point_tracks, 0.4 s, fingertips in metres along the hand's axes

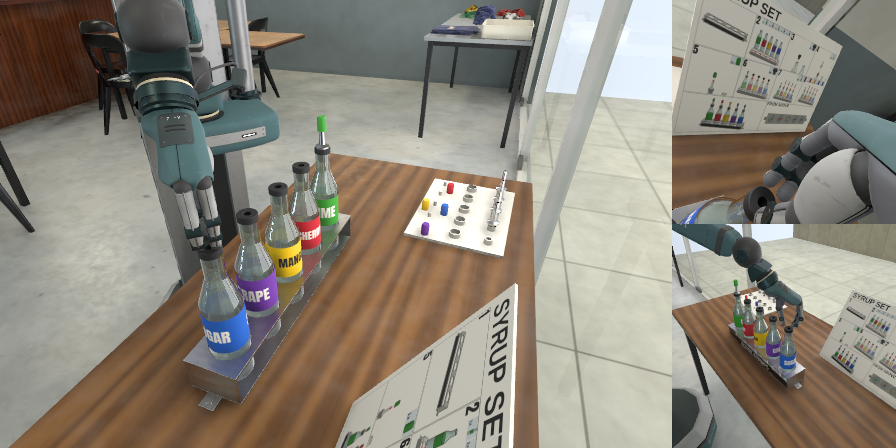R -154 9 474, 1 84 54, 29 51 -81, 16, tips 15 30 126, 25 62 127, 6 60 127. Base. Camera 506, -1 -84 -54
0: (183.1, 132.2, 0.409)
1: (203.9, 222.9, 0.488)
2: (204.8, 238.9, 0.459)
3 thumb: (0.015, 0.030, 0.126)
4 index: (0.025, 0.062, 0.127)
5 middle: (0.006, 0.060, 0.127)
base: (0.000, 0.000, 0.000)

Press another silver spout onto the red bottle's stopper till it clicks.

0: (186.5, 126.5, 0.408)
1: (206.6, 217.9, 0.488)
2: (207.9, 234.4, 0.458)
3 thumb: (0.015, 0.030, 0.124)
4 index: (0.024, 0.064, 0.125)
5 middle: (0.006, 0.065, 0.125)
